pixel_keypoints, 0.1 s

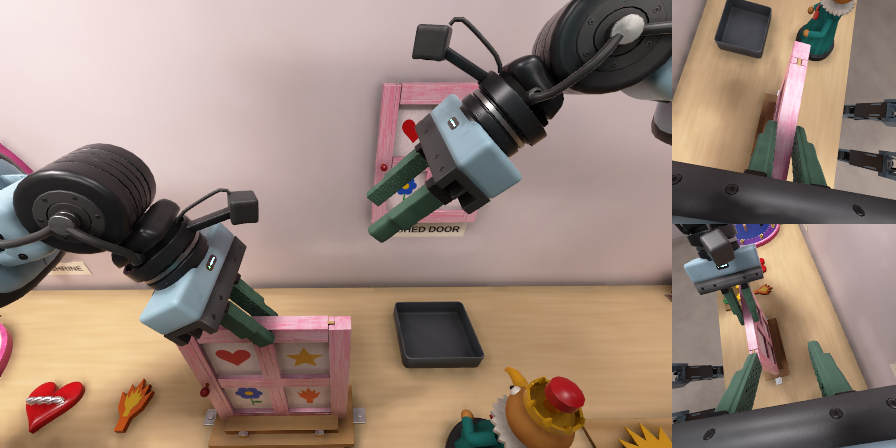R 49 -15 318, -66 55 52, 6 -65 76, 52. L -85 120 346, 52 68 52, 1 61 -79, 17. Base. Camera 1354, 0 -79 -61

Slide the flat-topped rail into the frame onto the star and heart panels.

R645359500 L347558500422685477431621521 B500500500
